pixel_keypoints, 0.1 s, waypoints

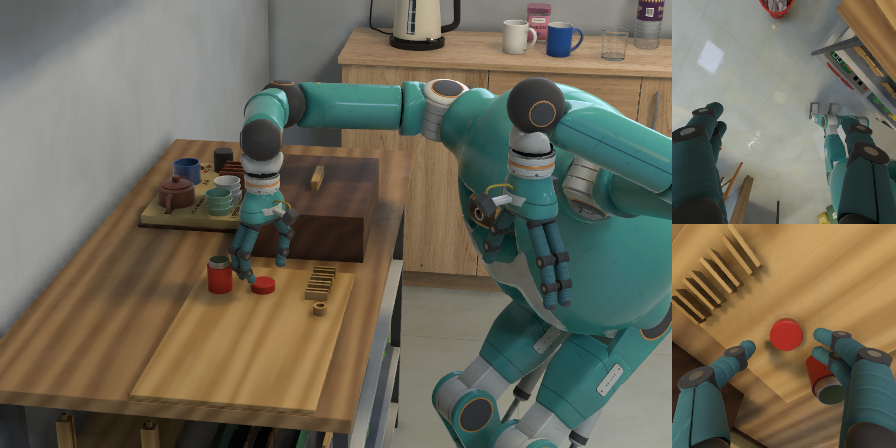R -127 74 1913, -1 92 40, -68 29 -68, 64, tips 0 -41 146, 12 40 147, -12 40 147. L 249 67 1450, 0 92 40, -46 -35 81, 126, tips 0 75 145, 12 -74 147, -12 -74 147. Base. Camera 876, 0 -92 -39

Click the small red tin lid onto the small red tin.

R426479503442562501412582505t500504500i500496500m500496500 L690449500 B500500500
